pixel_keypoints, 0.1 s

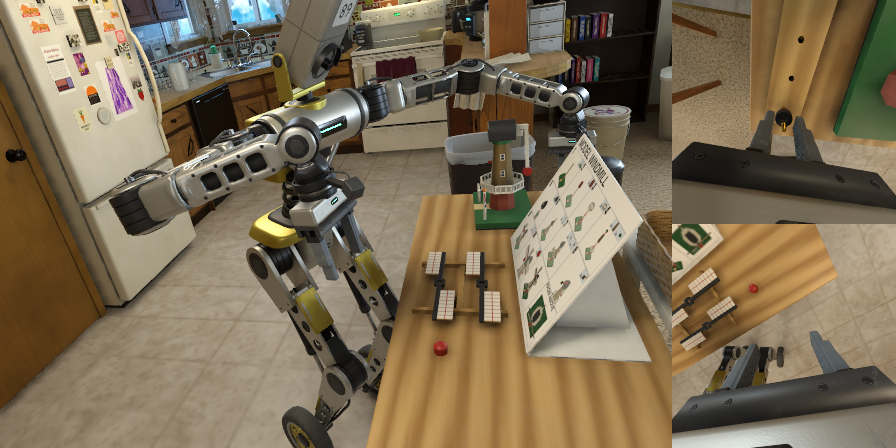R 13 58 782, 32 87 38, -52 49 -70, 70. L 644 -132 1308, 16 89 43, -93 -1 37, 28. Base. Camera 624, -16 -89 -43

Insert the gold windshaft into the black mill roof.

R483454500 L733364500726427496734427504 B500500500
